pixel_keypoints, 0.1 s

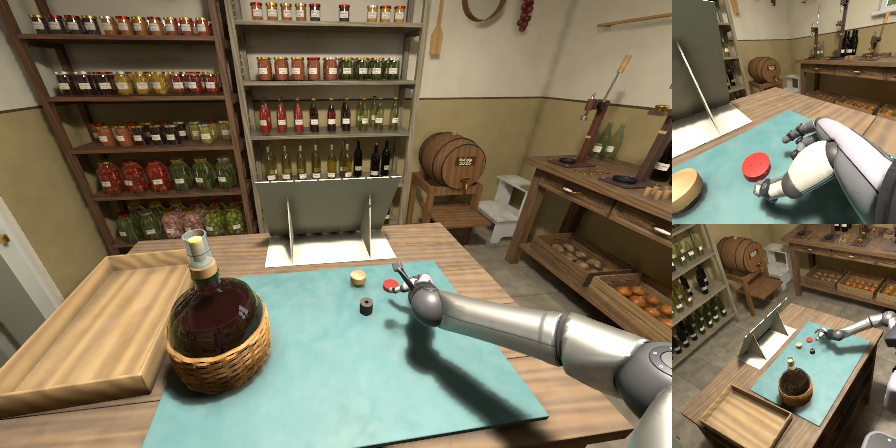R 173 154 721, -45 22 87, 83 -27 49, 41, tips 12 3 104, 13 76 105, 5 36 62, -8 34 55. Base. Camera 536, 0 -88 -48

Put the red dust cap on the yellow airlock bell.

R600586505557595507572583502t500501500i500500500m500500500r500500499 B500500500
